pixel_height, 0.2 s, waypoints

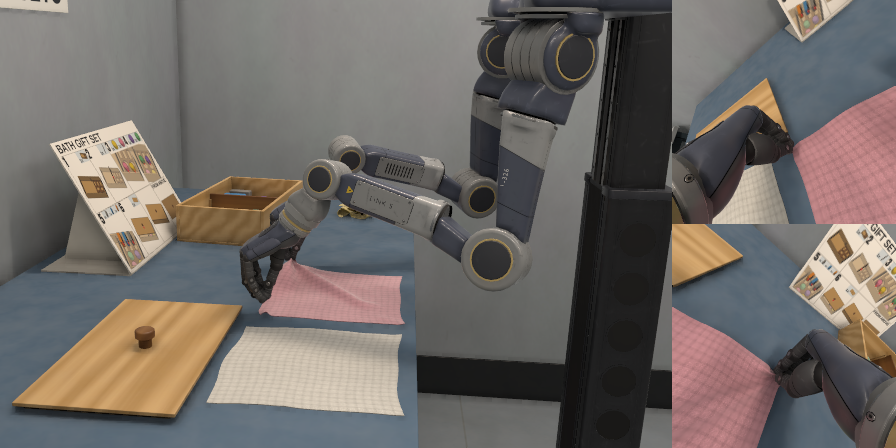R -90 431 1384, -1 100 -5, -100 0 9, 0, tips 14 38 123, 21 47 125, 4 46 125, -13 47 121, -27 49 109. L -115 432 1161, 2 100 4, 100 -2 -9, 0, tips 16 -46 125, 22 -52 126, 7 -47 125, -13 -48 121, -28 -50 110. Base. Camera 475, 0 26 97, 100 -2 0

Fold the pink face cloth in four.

R287252045500500500501t506532484i498482490m501491494r500501500l500500500 L265290044t499502499i500502499m498496501r500497500l500497500 B500500500
